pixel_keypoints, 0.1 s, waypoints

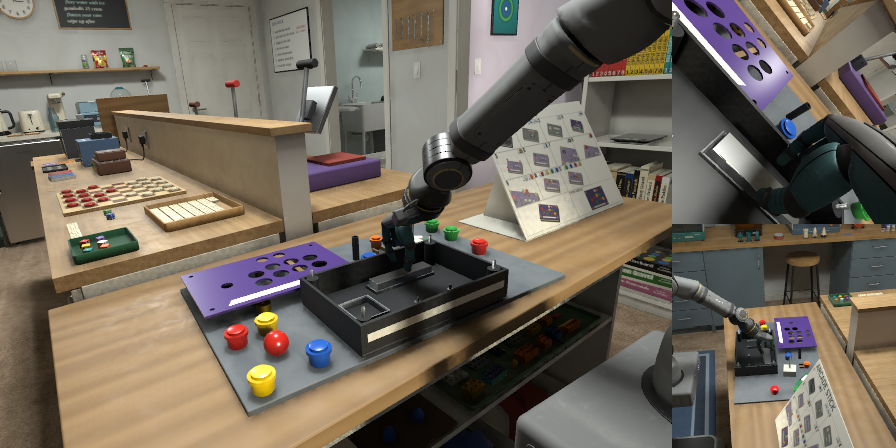R 110 63 743, 11 93 36, -48 -27 83, 19, tips 13 17 105, 12 60 105, 6 38 53. Base. Camera 358, -6 -95 -31

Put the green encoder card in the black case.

R558434488568538491557529486t499502500i500499500m500499505 B500500500
